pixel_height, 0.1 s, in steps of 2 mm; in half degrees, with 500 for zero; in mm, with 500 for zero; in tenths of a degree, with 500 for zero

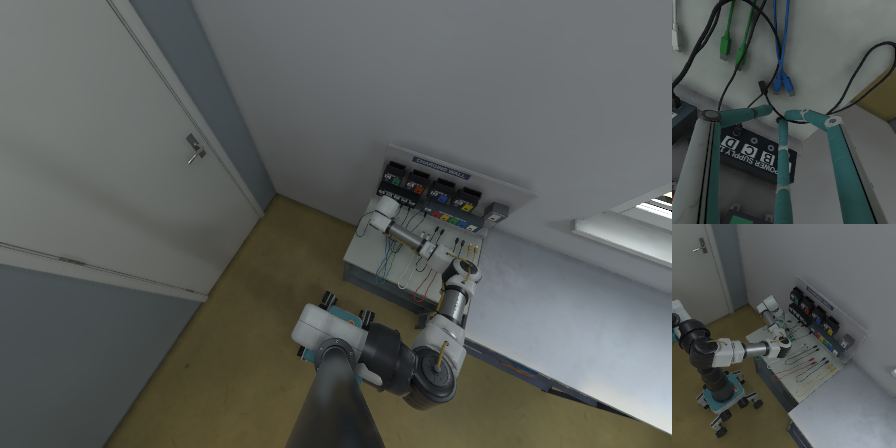R 260 1081 551, 18 92 34, -89 0 46, 16, tips 0 -27 199, 6 4 202, -8 3 200. Base. Camera 1932, 0 91 42, 100 0 0

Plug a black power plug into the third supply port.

R379213430494479502497t500500500i498499499m501501500
